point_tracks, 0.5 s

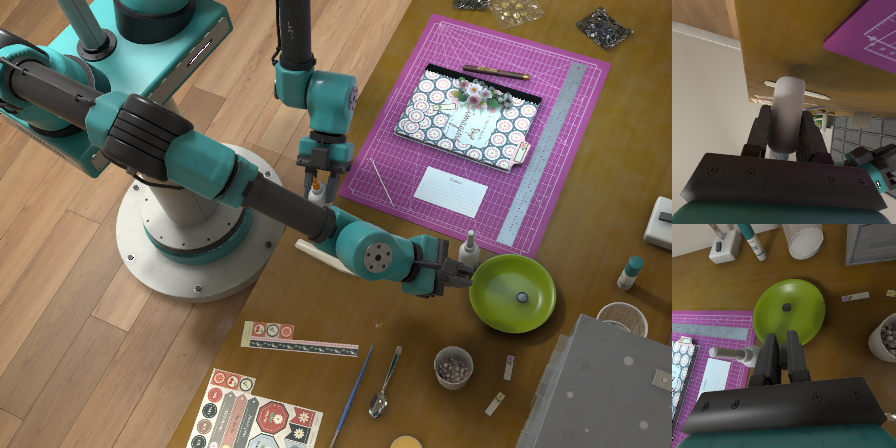R 215 90 1329, 87 25 43, -14 95 -26, 11. L -30 -58 1479, -14 96 25, 96 20 -22, 31. Camera 1349, -11 -45 -88
0: (402.0, 259.7, 1.278)
1: (461.0, 266.7, 1.333)
2: (459.2, 284.5, 1.325)
10: (327.8, 130.5, 1.449)
11: (332.0, 195.0, 1.473)
12: (306.6, 190.0, 1.485)

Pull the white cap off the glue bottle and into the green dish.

0: (432.5, 280.5, 1.317)
1: (493.2, 283.0, 1.360)
2: (494.5, 294.7, 1.350)
10: (327.8, 130.4, 1.449)
11: (330.8, 194.7, 1.474)
12: (307.8, 190.1, 1.484)
